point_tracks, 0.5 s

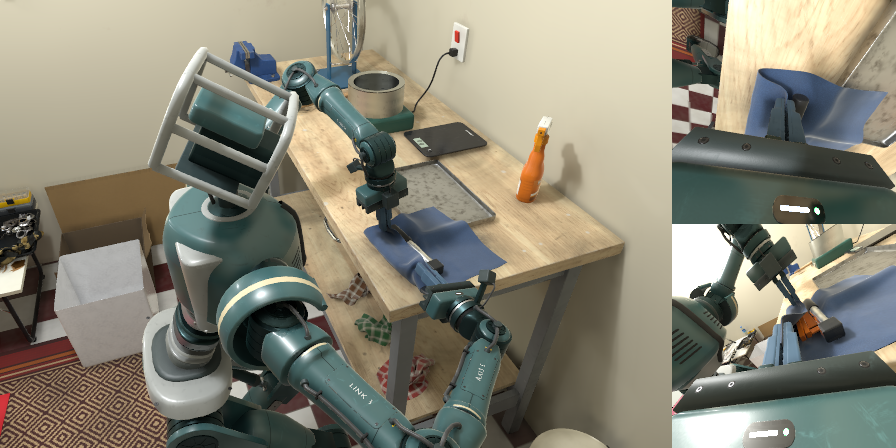R 180 94 1032, -44 -54 71, 86 -4 50, 2. L 116 1 1186, 13 76 64, 86 -41 31, 2. Base. Camera 1647, -1 -79 -61
0: (458.1, 307.1, 0.946)
1: (418.1, 269.0, 1.026)
2: (426.4, 268.1, 1.037)
10: (380.1, 182.3, 1.109)
11: (387.7, 221.4, 1.189)
12: (380.1, 225.2, 1.182)
base: (0.000, 0.000, 0.000)

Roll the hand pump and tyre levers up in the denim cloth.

0: (466.6, 301.2, 0.951)
1: (424.8, 263.6, 1.028)
2: (432.1, 265.1, 1.043)
10: (384.0, 175.5, 1.111)
11: (388.1, 216.3, 1.190)
12: (379.7, 219.8, 1.181)
